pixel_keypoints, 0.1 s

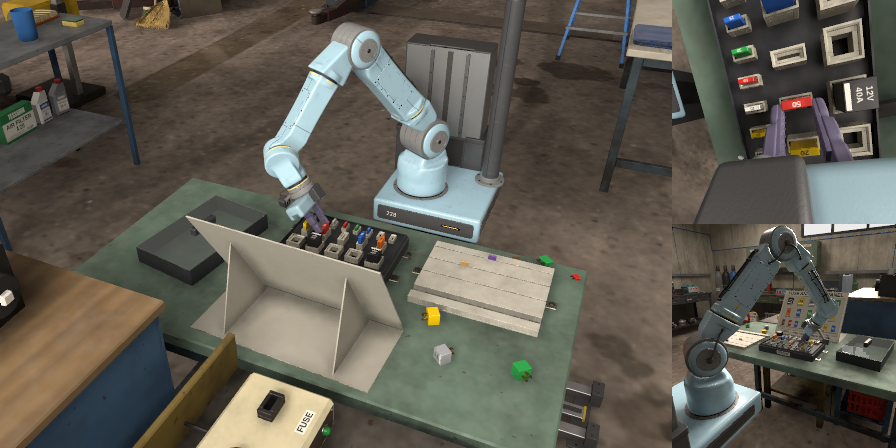R -32 -6 1590, 53 81 26, -41 51 -76, 28. Base. Camera 941, -1 -83 -56

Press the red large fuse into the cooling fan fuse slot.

R461438500488494494485499508 B500500500
